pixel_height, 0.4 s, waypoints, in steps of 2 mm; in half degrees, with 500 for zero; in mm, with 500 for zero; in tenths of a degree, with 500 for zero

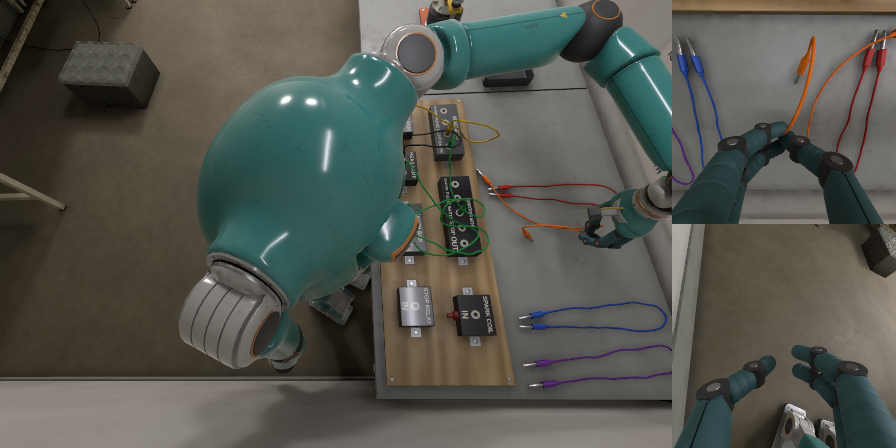R -336 1220 61, -54 74 40, 8 -43 90, 17, tips 0 -18 145, 12 16 146, -12 16 146. L 512 677 231, 0 100 0, 4 0 100, 0, tips 0 4 146, 12 -4 147, -12 -5 147. Base. Camera 1580, -5 93 36, 100 5 0

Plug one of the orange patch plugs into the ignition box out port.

R259330180500500500501t500500500i500500501m500500501 L591232427500500500501t500484492i500512494m500512495 B500500500
